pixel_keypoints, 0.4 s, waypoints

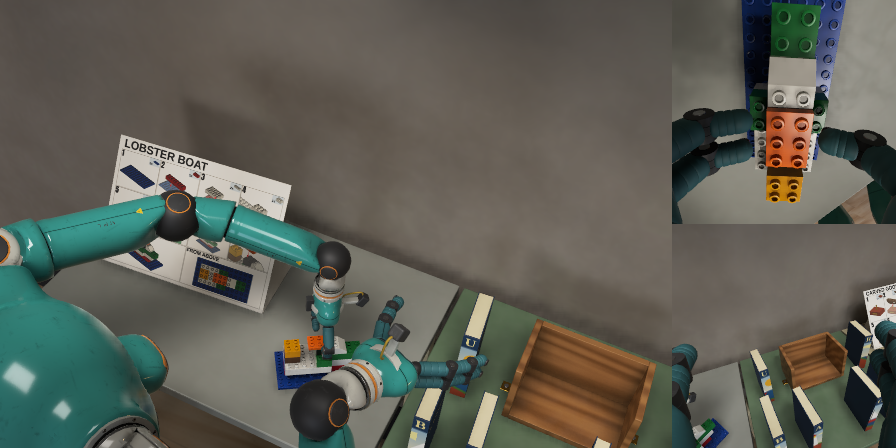R 138 156 1171, 67 -29 68, 70 54 -46, 126, tips 0 -75 146, 12 74 147, -12 74 147. L -27 239 1726, -8 73 68, 14 68 -72, 43, tips 0 31 130, 12 -28 131, -12 -29 131. Base. Camera 1439, 6 -73 -68

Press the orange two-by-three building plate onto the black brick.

R543717501559619501637713501 L488605492488686489483641496t500507509i500485516m500485516 B500500500
